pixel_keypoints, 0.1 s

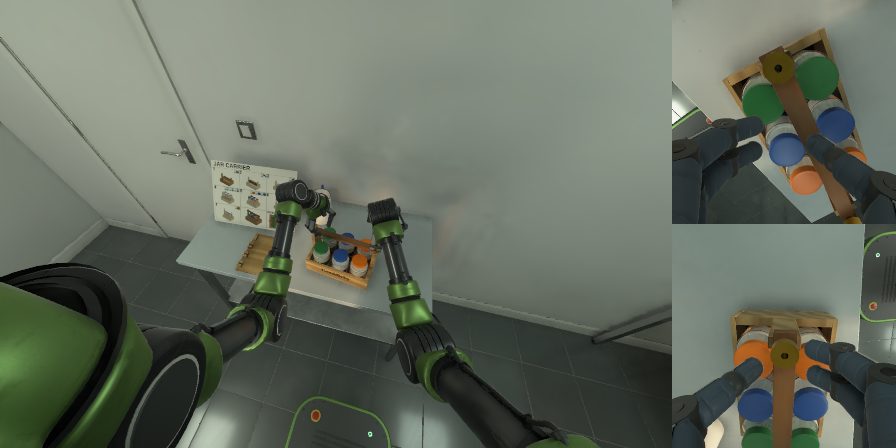R 149 64 889, 0 65 76, -26 73 -63, 33, tips 0 -26 145, 12 25 147, -12 25 147. L -50 14 918, 11 63 77, 79 -52 31, 34, tips 0 26 146, 12 -25 146, -12 -24 147. Base. Head 15 49. Camera 935, 0 -65 -76

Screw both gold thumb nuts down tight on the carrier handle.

R544492500t500500500i500500500m500500500 L476463538484489541473505525t500499499i500500500m500500500 B500500500 E500500
